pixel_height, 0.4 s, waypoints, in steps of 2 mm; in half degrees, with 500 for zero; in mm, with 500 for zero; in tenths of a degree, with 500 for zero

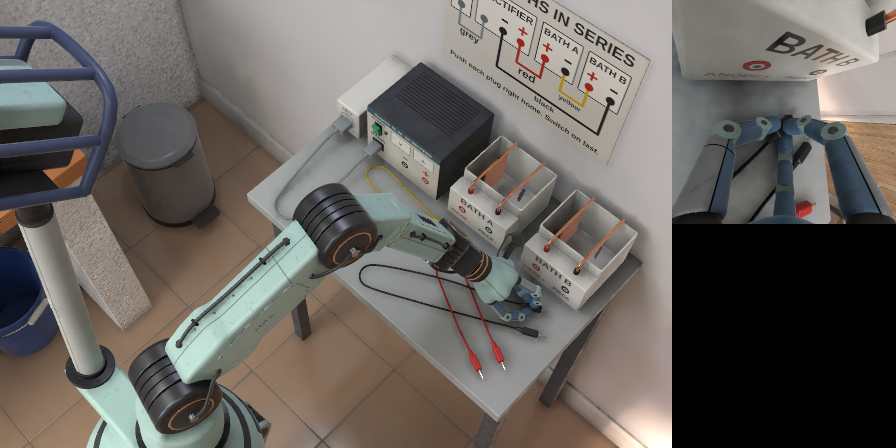R 324 1535 707, 71 67 -19, 11 -37 -92, 7, tips 0 -13 144, 6 4 141, -12 9 144. Base. Camera 2391, -4 86 51, 100 4 0

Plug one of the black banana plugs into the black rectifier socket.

R530303430500500500493t500505498i497498498m507491496 B500500500
